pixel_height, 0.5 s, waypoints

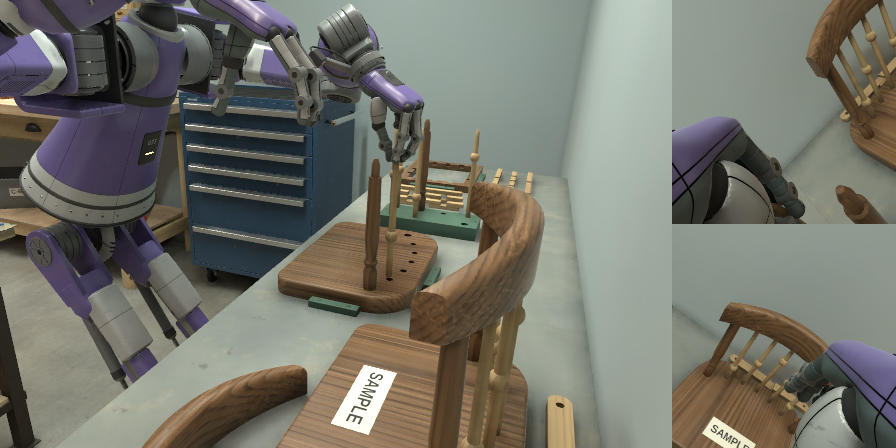R -78 80 583, 0 100 0, 93 0 -36, 96, tips 15 -12 123, 21 106 124, 4 106 125, -13 107 122. L 104 183 839, 8 100 -1, -80 7 59, 0, tips 15 -37 124, 23 -51 125, 6 -54 126, -10 -40 57. Base. Camera 448, 1 35 94, 100 -2 0

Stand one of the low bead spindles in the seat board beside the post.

L396159255500500500499t499495499i500501500m500504498r500499501
